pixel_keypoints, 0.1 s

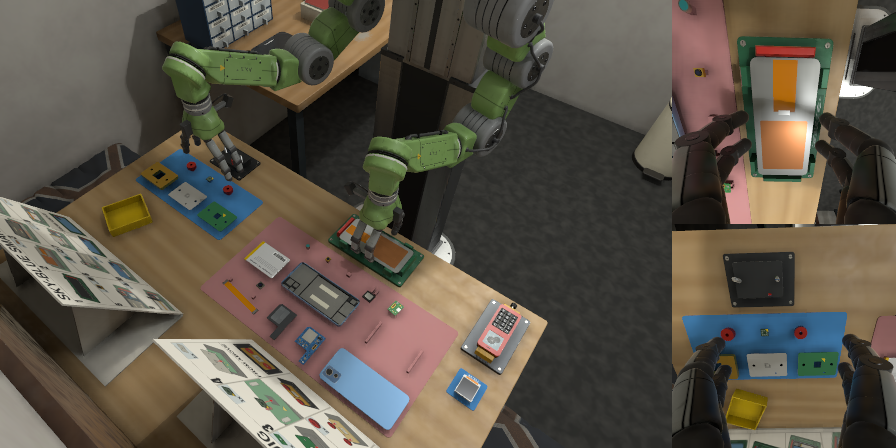R -299 -159 1118, -1 62 79, 79 49 -37, 126, tips 18 -74 147, 18 74 147, -18 74 147, -18 -74 147. L 93 35 1059, -1 62 79, 61 -62 49, 79, tips 18 47 147, 18 -48 147, -18 -47 147, -18 47 147. Base. Camera 889, 1 -62 -79

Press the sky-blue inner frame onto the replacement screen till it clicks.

Ri500500500m500500500 L544471500552501502526544499t500502500i500498500m500498500r500502500 B500500500
